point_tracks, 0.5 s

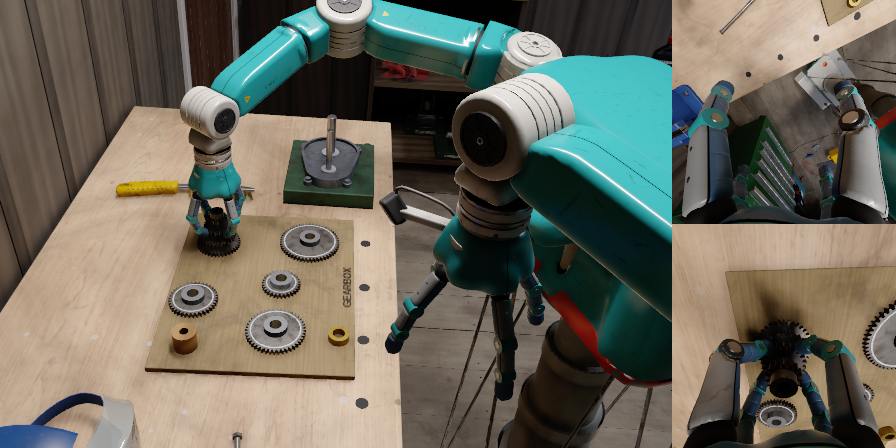R -204 0 1156, -5 80 60, 68 47 -57, 37, tips 0 -24 122, 24 0 122, 0 26 123, -27 0 123. L 123 98 628, -4 80 59, -28 -58 76, 126, tips 0 73 123, 73 0 123, 0 -73 123, -73 0 123. Camera 1628, 5 -80 -59
0: (212.7, 163.9, 1.084)
1: (207.5, 215.5, 1.172)
2: (226.6, 230.9, 1.139)
3: (0.000, -0.024, 0.122)
4: (0.024, 0.000, 0.122)
5: (0.000, 0.026, 0.123)
6: (-0.027, 0.000, 0.123)
10: (489.2, 224.9, 0.557)
11: (435.1, 277.4, 0.684)
12: (503.2, 386.8, 0.573)
13: (0.000, 0.073, 0.123)
14: (0.073, 0.000, 0.123)
15: (0.000, -0.073, 0.123)
16: (-0.073, 0.000, 0.123)

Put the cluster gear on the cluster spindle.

0: (227.1, 136.0, 1.081)
1: (223.5, 191.9, 1.164)
2: (237.6, 202.6, 1.140)
3: (0.000, -0.007, 0.114)
4: (-0.002, 0.000, 0.108)
5: (0.000, -0.002, 0.109)
6: (0.003, 0.000, 0.108)
10: (489.4, 224.8, 0.557)
11: (435.2, 277.2, 0.684)
12: (503.4, 386.6, 0.573)
